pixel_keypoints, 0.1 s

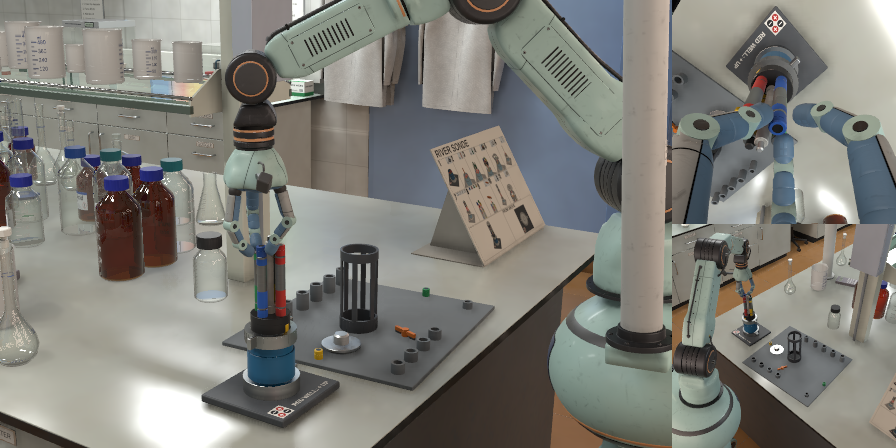R -117 32 1301, 1 96 26, -96 -6 28, 20, tips 0 -19 146, 15 8 146, -16 9 146. Base. Camera 1446, 1 -96 -27

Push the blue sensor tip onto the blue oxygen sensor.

R419399496435518496408515497t500500500i502502500m499501501 B500500500
